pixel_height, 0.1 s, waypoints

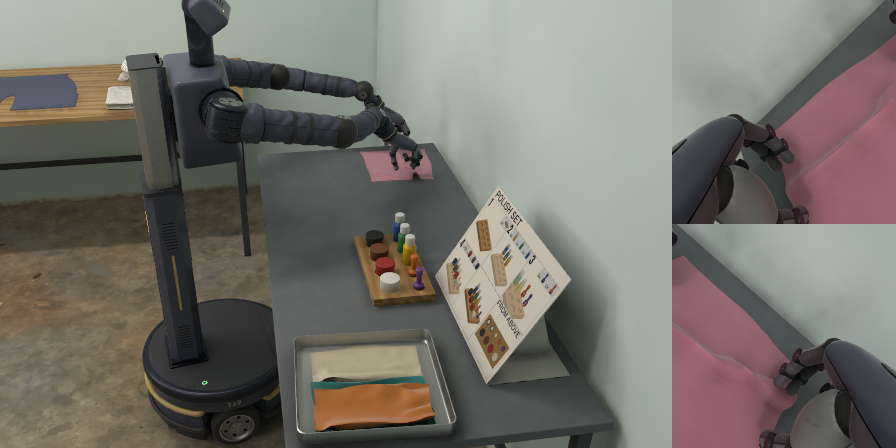R 223 1024 2148, 5 100 1, 97 -5 22, 42, tips 15 18 124, 24 75 126, 6 76 125, -10 40 66, -22 39 60. L 202 1023 2347, 5 100 1, -100 5 2, 42, tips 15 -18 124, 24 -75 126, 6 -75 125, -10 -40 65, -22 -39 59. Base. Camera 1070, -1 50 86, 100 1 0

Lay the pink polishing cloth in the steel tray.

R404161057500500503501t500500501i500501500m500500500r500500500l500500500 L394138059500500504502t500500500i500499500m500499500r500500500l500500500 B500500499
